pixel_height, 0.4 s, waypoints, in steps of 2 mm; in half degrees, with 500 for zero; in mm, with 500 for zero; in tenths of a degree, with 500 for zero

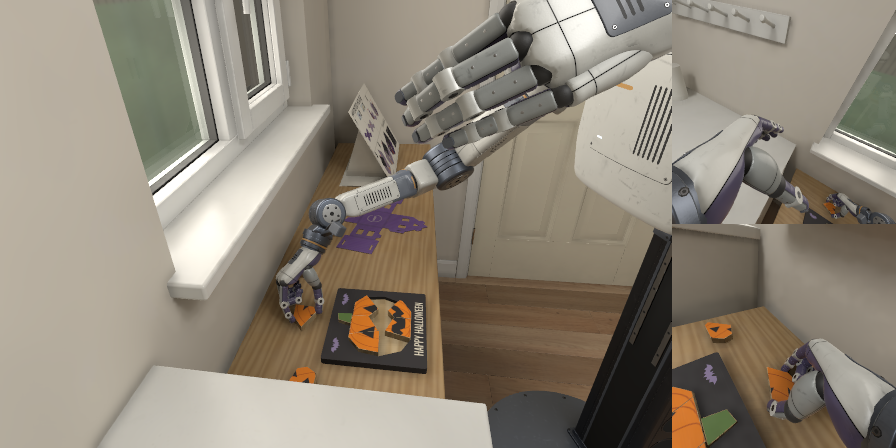R -101 615 671, 16 90 -40, -92 -2 -40, 30, tips 15 13 125, 15 74 126, 6 43 74, -10 40 66, -22 39 59. L 102 86 352, -48 65 60, 82 8 57, 96, tips 15 12 123, 21 -106 124, 4 -106 125, -13 -107 122, -28 -104 102. Base. Camera 1355, -2 51 86, 100 5 0

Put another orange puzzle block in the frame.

R302310372500500500485t500504499i500494499m500500496r500500497l501500498 B500500500
